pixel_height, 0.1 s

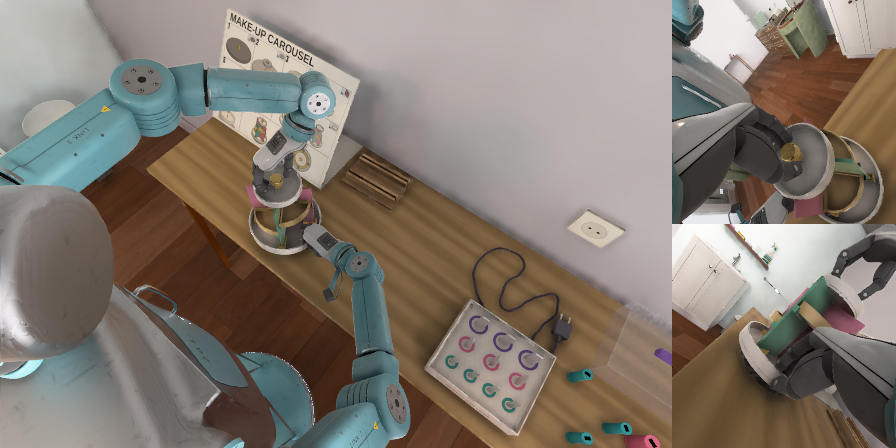R -66 878 420, -31 88 35, -59 -47 66, 1, tips 15 36 124, 23 52 125, 7 52 124. L -127 694 488, 1 100 0, 81 -1 58, 33, tips 15 -23 125, 24 -71 126, 6 -70 125. Base. Camera 923, 1 88 47, 100 -1 0

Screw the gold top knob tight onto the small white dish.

R307241045500500500499t500511497i499496499m499492496 L275178228500444500501t500500500i500499500m500500500 B500500500
